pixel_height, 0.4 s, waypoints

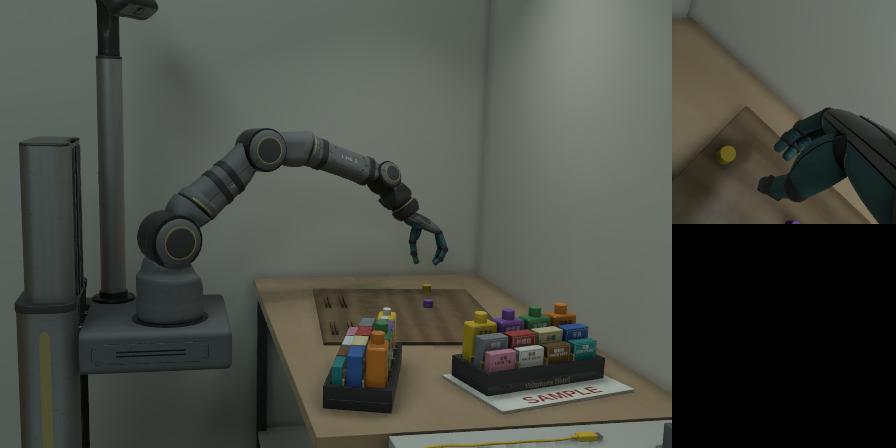R 217 376 1849, 0 100 0, 100 0 1, 30, tips 13 17 105, 18 60 105, 3 61 105. Base. Camera 470, 0 16 99, 100 -2 0

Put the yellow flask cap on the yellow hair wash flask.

R426274048500494500501t500500500i500500500m500500500 B500500500
